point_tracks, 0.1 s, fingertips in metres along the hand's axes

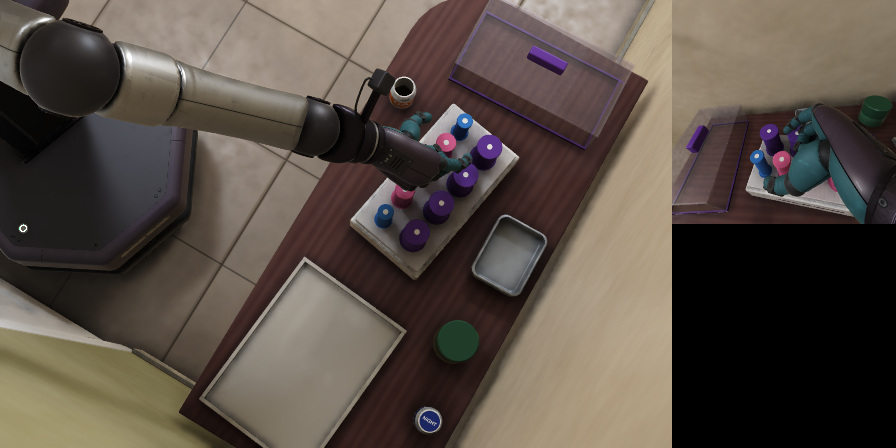R 158 -123 1362, 52 -33 79, 68 72 -14, 46, tips 15 5 125, 15 88 126, 6 44 74, -10 41 66, -22 39 60. Base. Camera 1463, 0 -17 -98
0: (406.6, 161.7, 1.267)
1: (428.6, 122.1, 1.367)
2: (460.3, 154.4, 1.357)
3 thumb: (0.015, 0.005, 0.125)
4 index: (0.015, 0.088, 0.126)
5 middle: (0.006, 0.044, 0.074)
6 ring: (-0.010, 0.041, 0.066)
7 little: (-0.022, 0.039, 0.060)
base: (0.000, 0.000, 0.000)

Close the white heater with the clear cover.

0: (432.0, 151.7, 1.268)
1: (440.2, 109.8, 1.369)
2: (477.2, 135.8, 1.362)
3 thumb: (0.015, 0.006, 0.125)
4 index: (0.015, 0.089, 0.126)
5 middle: (0.006, 0.043, 0.074)
6 ring: (-0.010, 0.041, 0.065)
7 little: (-0.021, 0.039, 0.059)
